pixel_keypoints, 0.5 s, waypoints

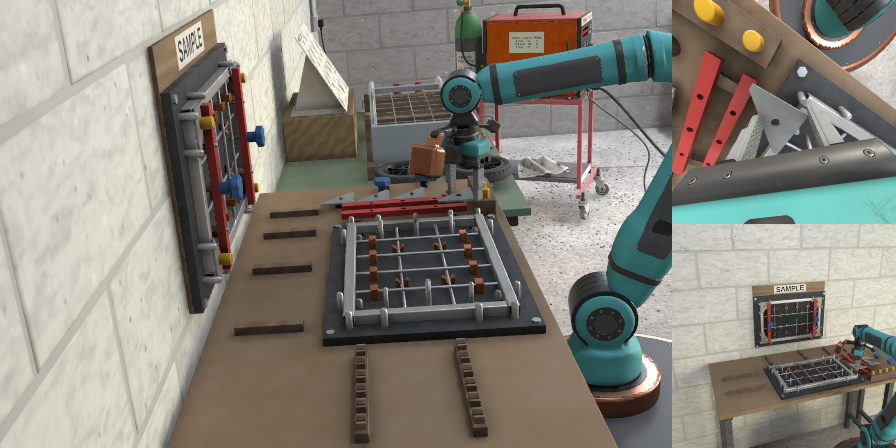R 283 -70 1824, 9 93 35, 69 20 -70, 61. Camera 663, -8 -94 -34

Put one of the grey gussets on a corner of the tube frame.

R643414380630498382659508382
